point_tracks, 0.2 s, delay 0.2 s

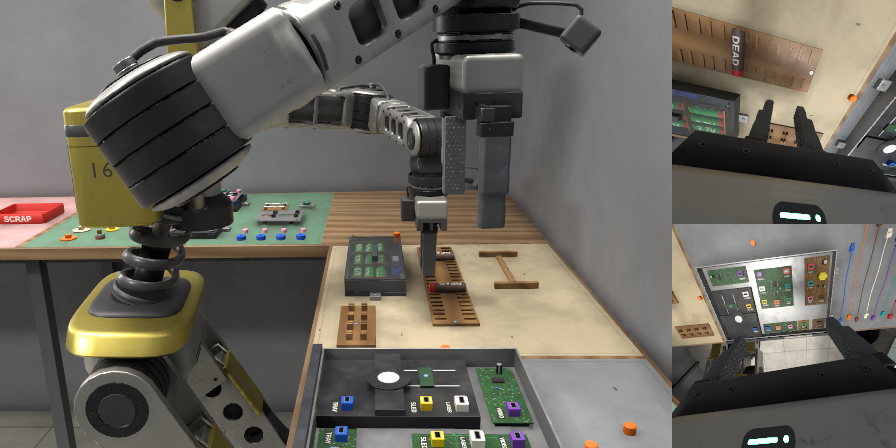R 118 -25 562, 3 96 27, 7 27 -96, 110. L 151 65 1053, 2 96 28, -5 28 -96, 30. Base. Camera 449, -3 -96 -27
0: (473.4, 53.6, 0.529)
1: (451.4, 179.4, 0.625)
2: (492.0, 213.5, 0.500)
10: (428.3, 191.9, 1.020)
11: (428.1, 268.0, 1.029)
12: (425.5, 257.6, 1.077)
base: (0.000, 0.000, 0.000)

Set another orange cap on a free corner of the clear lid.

0: (473.2, 53.5, 0.529)
1: (451.2, 179.2, 0.625)
2: (491.8, 213.4, 0.500)
10: (442.5, 208.6, 0.920)
11: (442.3, 292.7, 0.930)
12: (438.8, 280.1, 0.978)
